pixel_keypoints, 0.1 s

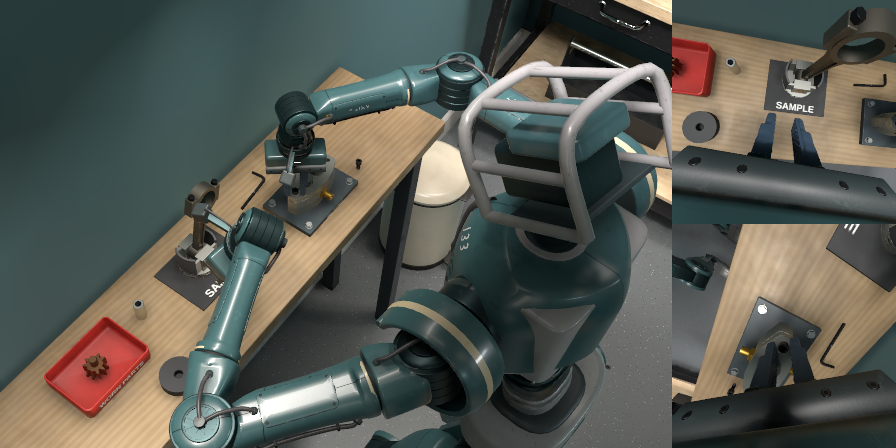R -79 -69 1575, -5 58 81, -99 5 -9, 18. L -195 66 1391, -39 26 88, 65 -60 46, 22. Base. Camera 1320, 4 -58 -81

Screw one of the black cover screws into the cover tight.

R459385500466439503451452497 L406532500 B500500500
